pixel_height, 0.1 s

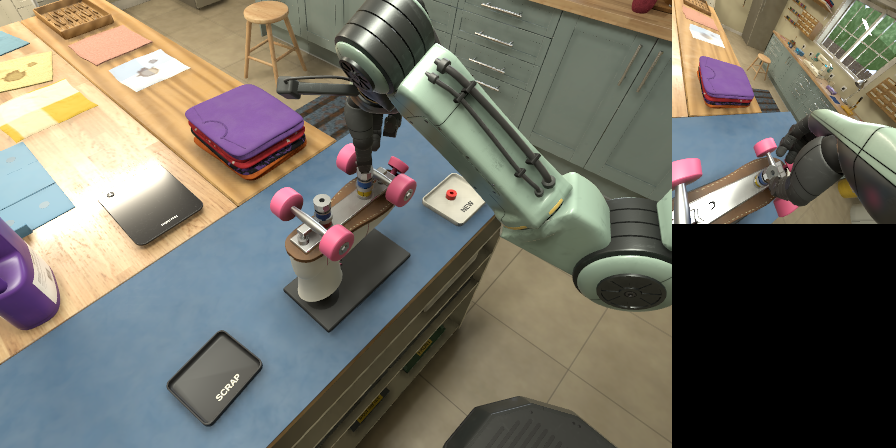R 34 407 487, 0 100 0, 12 0 99, 33, tips 20 30 149, 30 82 150, 8 82 149, -13 49 80. Camera 704, -2 76 64, 100 3 0

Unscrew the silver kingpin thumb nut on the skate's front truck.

R364154288500508500500t500500500i500500500m500500500r499500500
